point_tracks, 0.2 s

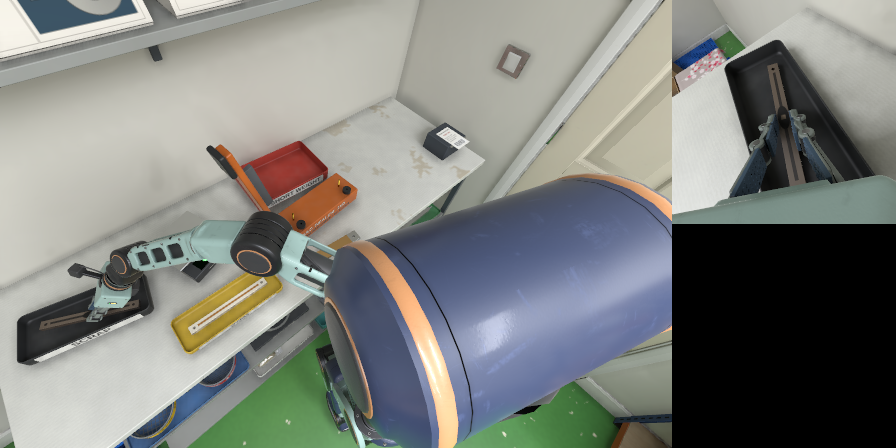R -643 232 817, -68 55 48, -28 -80 53, 21. Base. Camera 873, 6 -56 -82
0: (109.2, 289.7, 0.760)
1: (93.3, 317.3, 0.806)
2: (95.4, 302.6, 0.828)
base: (0.000, 0.000, 0.000)

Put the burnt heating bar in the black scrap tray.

0: (109.7, 290.0, 0.761)
1: (93.9, 316.1, 0.810)
2: (95.6, 304.2, 0.827)
